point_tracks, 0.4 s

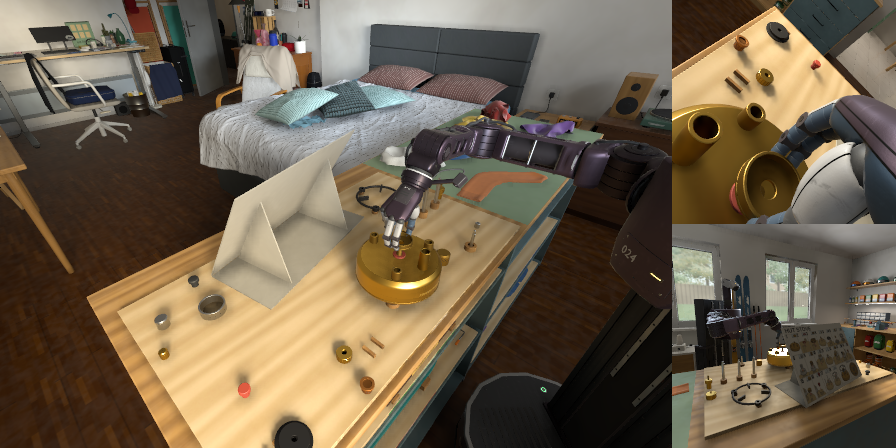R 139 33 709, 1 82 58, -69 42 -59, 44, tips 12 8 105, 20 64 105, 6 64 105, -8 34 48, -18 33 43. Base. Camera 573, -1 -82 -58
0: (405.9, 189.5, 0.639)
1: (407.9, 231.8, 0.727)
2: (390.9, 245.1, 0.690)
3: (0.012, 0.008, 0.105)
4: (0.020, 0.064, 0.105)
5: (0.006, 0.064, 0.105)
6: (-0.008, 0.034, 0.048)
7: (-0.018, 0.033, 0.043)
base: (0.000, 0.000, 0.000)

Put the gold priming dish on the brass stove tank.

0: (405.9, 191.5, 0.643)
1: (405.9, 234.8, 0.727)
2: (393.0, 244.9, 0.698)
3: (0.013, 0.025, 0.103)
4: (0.019, 0.056, 0.104)
5: (0.006, 0.057, 0.104)
6: (-0.009, 0.035, 0.047)
7: (-0.018, 0.034, 0.043)
